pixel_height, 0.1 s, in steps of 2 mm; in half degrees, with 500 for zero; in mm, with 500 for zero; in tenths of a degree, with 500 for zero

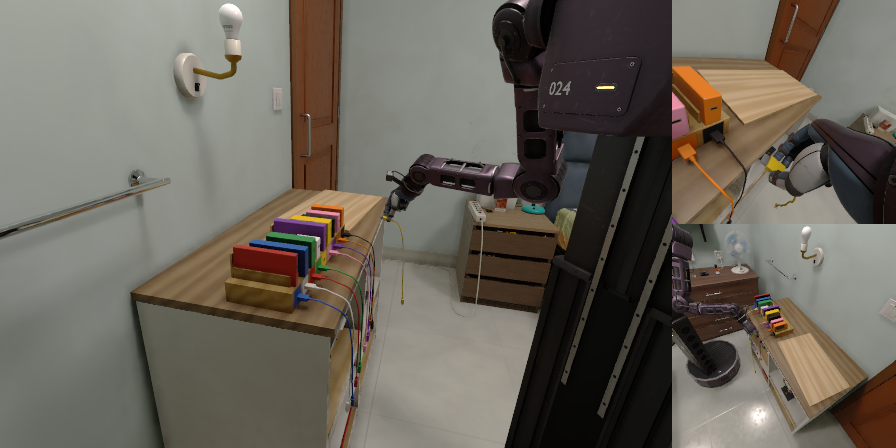R 166 336 992, -31 95 0, 0 0 100, 11, tips 13 28 104, 20 51 105, 5 51 105, -8 36 47, -18 35 43. Base. Camera 1214, 1 34 94, 100 -3 0

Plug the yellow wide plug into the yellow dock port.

R388216439500500500489t502521492i499488496m500491496r500500500l500500500 B507546513
